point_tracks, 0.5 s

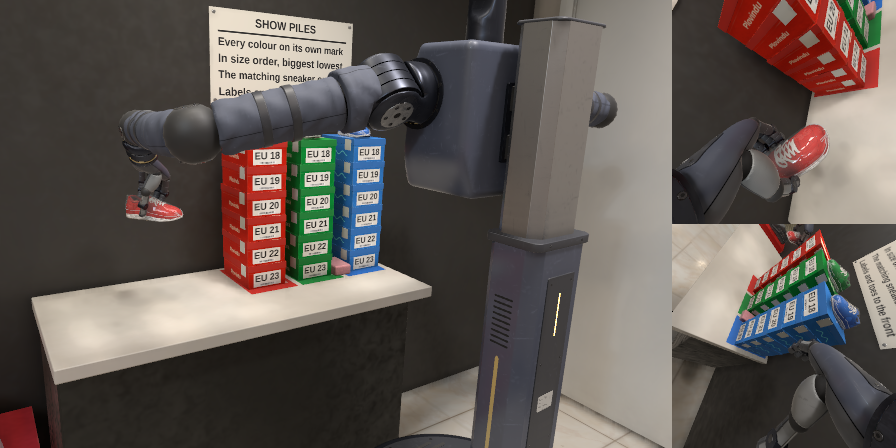R 296 -188 1618, -6 81 58, -98 6 -19, 96, tips 15 -25 116, 21 118 116, 4 120 117, -12 120 113, -28 115 94. L -432 -36 1251, -31 91 27, -17 22 -96, 43, tips 16 -18 124, 21 -77 125, 4 -76 125, -13 -73 122, -27 -73 109. Base. Camera 508, 4 -97 -23
0: (440.6, 123.5, 1.549)
1: (451.7, 159.6, 1.629)
2: (415.1, 161.0, 1.607)
3: (0.015, -0.025, 0.116)
4: (0.021, 0.118, 0.116)
5: (0.004, 0.120, 0.117)
6: (-0.012, 0.120, 0.113)
7: (-0.028, 0.115, 0.094)
10: (160.1, 158.4, 1.219)
11: (141.6, 210.0, 1.221)
12: (155.2, 204.7, 1.282)
13: (0.016, -0.018, 0.124)
14: (0.021, -0.077, 0.125)
15: (0.004, -0.076, 0.125)
16: (-0.013, -0.073, 0.122)
17: (-0.027, -0.073, 0.109)
base: (0.000, 0.000, 0.000)

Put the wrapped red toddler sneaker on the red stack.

0: (440.7, 123.6, 1.549)
1: (451.7, 159.7, 1.630)
2: (415.2, 161.0, 1.608)
3: (0.014, -0.025, 0.116)
4: (0.021, 0.118, 0.117)
5: (0.004, 0.119, 0.118)
6: (-0.012, 0.119, 0.114)
7: (-0.028, 0.116, 0.093)
10: (183.5, 112.7, 1.237)
11: (166.9, 162.6, 1.258)
12: (181.9, 160.8, 1.299)
13: (0.014, -0.032, 0.121)
14: (0.021, -0.069, 0.124)
15: (0.004, -0.073, 0.124)
16: (-0.013, -0.070, 0.121)
17: (-0.027, -0.074, 0.109)
